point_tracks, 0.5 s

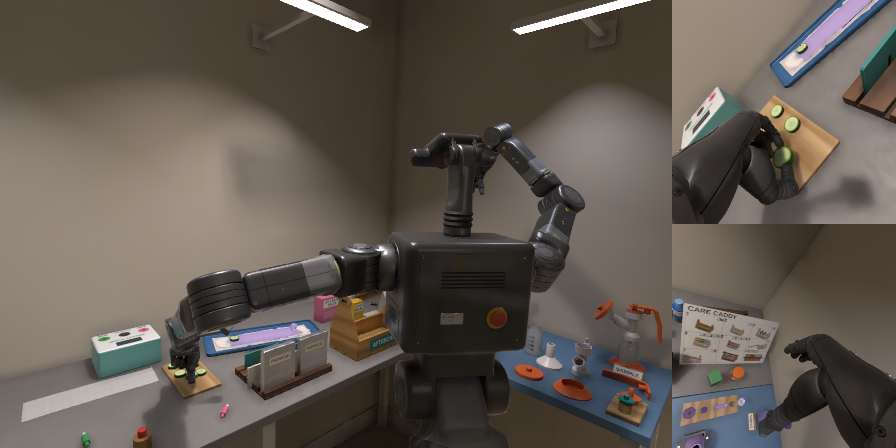R 511 -122 1347, -3 99 12, -13 -13 98, 96, tips 15 -12 123, 21 106 124, 4 106 125, -13 107 122, -28 104 102. L -398 426 1006, -3 99 14, 37 15 -92, 15, tips 16 -24 106, 17 -65 108, 6 -44 70, -10 -41 62, -21 -40 56. Base. Camera 597, 3 -99 -13
0: (475.3, 157.3, 1.332)
1: (480.9, 190.7, 1.290)
2: (465.2, 189.5, 1.404)
3: (0.015, -0.012, 0.123)
4: (0.021, 0.106, 0.124)
5: (0.004, 0.106, 0.125)
6: (-0.013, 0.107, 0.122)
7: (-0.028, 0.104, 0.102)
10: (190.2, 335.6, 0.988)
11: (191.4, 379.9, 0.990)
12: (191.3, 373.1, 1.022)
13: (0.016, -0.024, 0.106)
14: (0.017, -0.065, 0.108)
15: (0.006, -0.044, 0.070)
16: (-0.010, -0.041, 0.062)
17: (-0.021, -0.040, 0.056)
base: (0.000, 0.000, 0.000)

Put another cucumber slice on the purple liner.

0: (475.3, 157.3, 1.332)
1: (480.8, 190.7, 1.290)
2: (465.2, 189.5, 1.404)
10: (192.4, 333.1, 0.997)
11: (193.6, 376.9, 0.999)
12: (193.4, 370.5, 1.030)
14: (0.017, -0.064, 0.107)
15: (0.006, -0.044, 0.072)
16: (-0.010, -0.040, 0.064)
17: (-0.021, -0.039, 0.058)
